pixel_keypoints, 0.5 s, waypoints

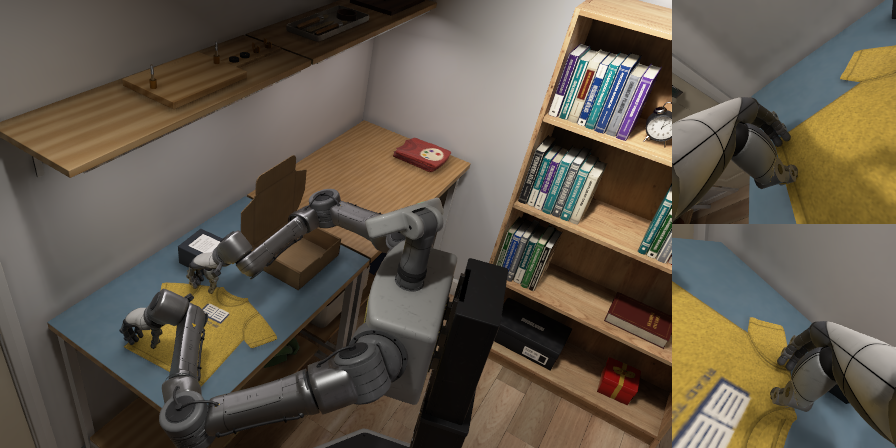R -416 197 1899, -10 79 60, -88 -35 31, 37, tips 14 25 134, 24 78 135, 6 78 135, -11 79 131. L -536 326 1707, -10 79 60, 88 35 -32, 39, tips 14 -23 134, 25 -78 135, 6 -78 135, -11 -78 131. Base. Camera 2161, 10 -79 -60

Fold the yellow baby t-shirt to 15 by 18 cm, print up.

R366549500376598500359586501t500499500i500500500m500499500r500500500 L307627500318677501303666500t500499501i500500500m500501500r500500500 B500500500
